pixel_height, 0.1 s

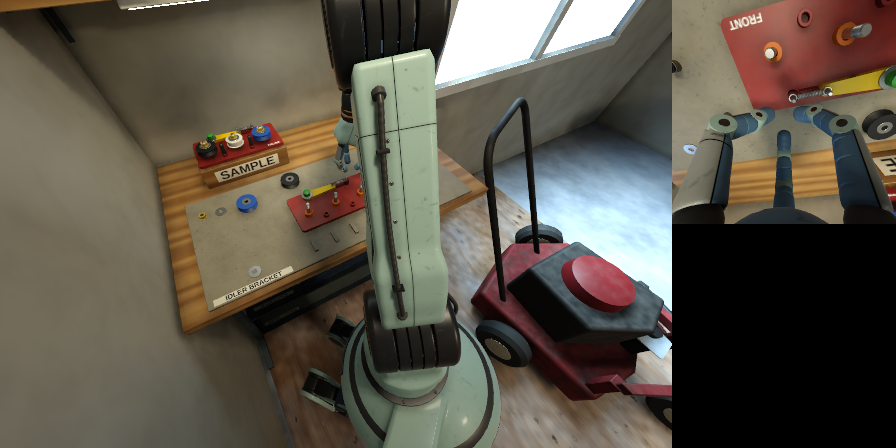R 41 493 592, 0 100 0, -97 0 25, 26, tips 0 -21 147, 19 10 147, -18 11 147. Base. Camera 574, 0 80 60, 100 0 0

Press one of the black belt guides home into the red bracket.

R364155084500485499501t500500500i500500500m500500500 B500500500
